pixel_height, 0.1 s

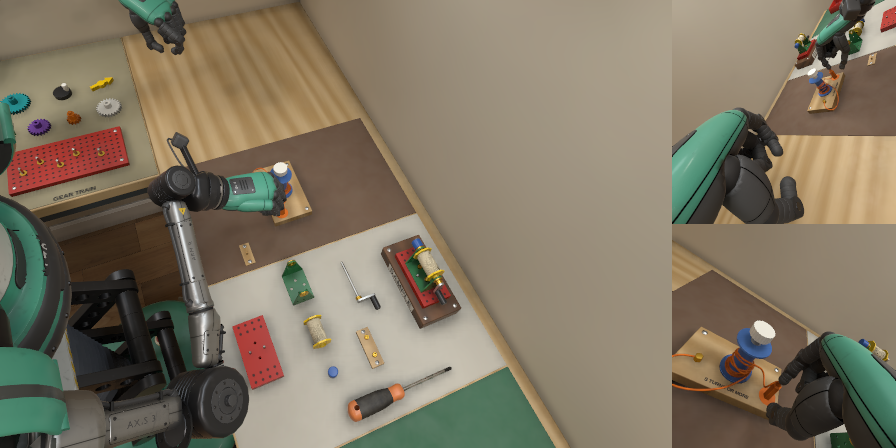R -89 724 457, 23 96 15, 92 -27 30, 12, tips 15 29 124, 15 68 126, 6 43 74, -10 40 66, -22 39 59. L -307 613 746, 23 97 -13, -86 26 44, 14, tips 18 -27 106, 17 -67 107, 6 -44 74, -10 -40 66, -22 -40 59. Base. Camera 785, 5 87 50, 100 -6 0

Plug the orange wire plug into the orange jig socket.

R270207045497500503497t501501500i501493499m500500499r500500500l500500500 L171053171500500500501t499500501i500500500m500500499r500500500l501500500 B500500500
